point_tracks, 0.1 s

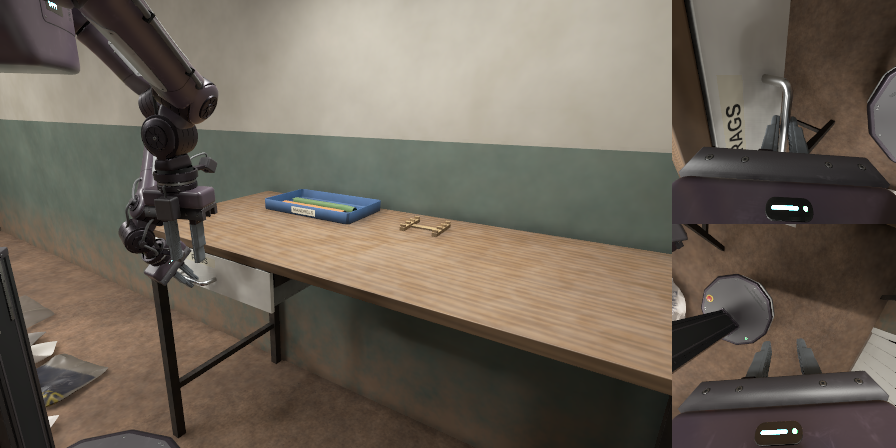R -265 53 704, 1 94 33, 97 7 -23, 36. L -397 154 1078, 35 60 72, -44 78 -45, 12. Base. Camera 1202, 0 -96 -28
0: (177.2, 187.4, 0.664)
1: (173.2, 251.4, 0.710)
2: (200.8, 254.1, 0.697)
10: (160.9, 255.3, 0.993)
11: (186.5, 284.1, 1.071)
12: (193.5, 274.3, 1.086)
base: (0.000, 0.000, 0.000)

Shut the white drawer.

0: (177.2, 187.4, 0.664)
1: (173.2, 251.4, 0.710)
2: (200.8, 254.2, 0.697)
10: (163.0, 254.7, 0.998)
11: (188.9, 282.7, 1.078)
12: (195.2, 273.6, 1.091)
